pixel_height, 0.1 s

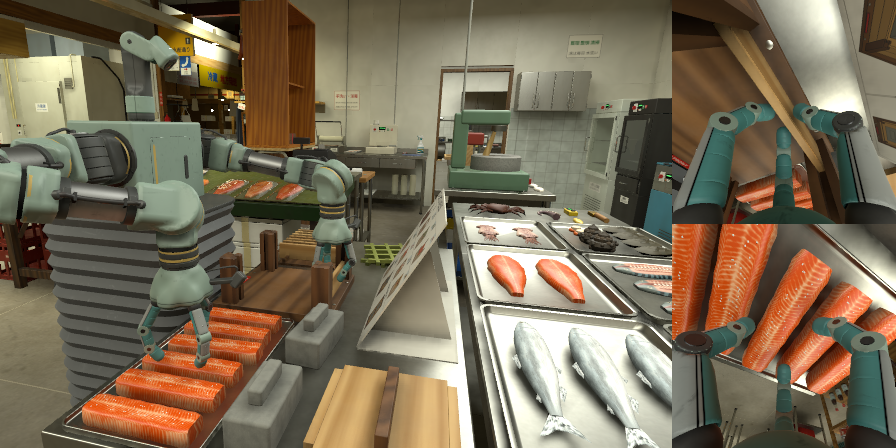R -245 368 611, 0 100 1, -24 1 -97, 70, tips 0 -44 147, 37 21 147, -37 21 147. L -5 361 941, 1 100 1, 97 -1 -24, 24, tips 0 20 147, 17 -10 146, -17 -10 146. Base. Camera 427, 0 24 97, 100 -1 0

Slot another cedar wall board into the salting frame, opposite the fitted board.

R186347059500500500501t500500500i500500500m500500500 L331267086500503500501t500500500i500500500m500500500 B500500500
